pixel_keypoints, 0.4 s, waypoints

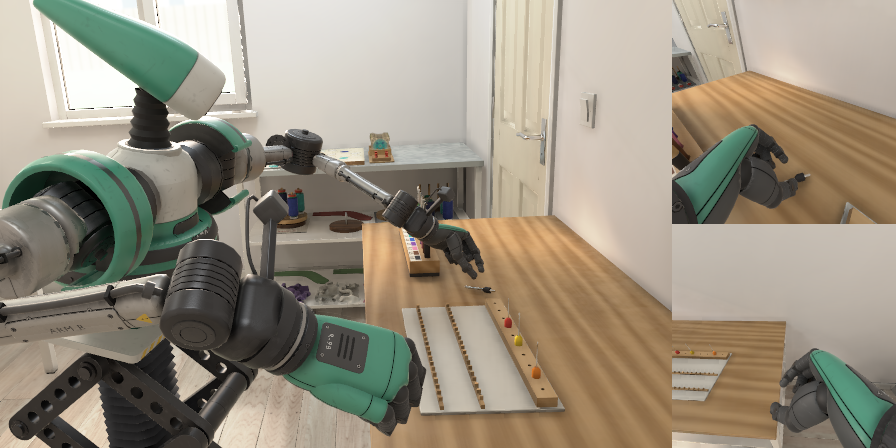R 45 158 566, 20 60 78, 96 3 -27, 13, tips 15 27 124, 15 67 126, 6 44 74, -10 41 66, -21 39 60. L 306 100 1298, 52 85 -11, -58 25 -78, 14, tips 15 -27 125, 15 -67 126, 7 -44 75, -10 -40 66, -21 -39 60. Base. Camera 522, -5 -96 -28

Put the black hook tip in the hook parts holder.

R525660500527743501565748499t500500500i499500500m500500500r500500500l500500500 L616509492643583490650574494t500500500i500500500m500500500r500500499l499500499 B500500500
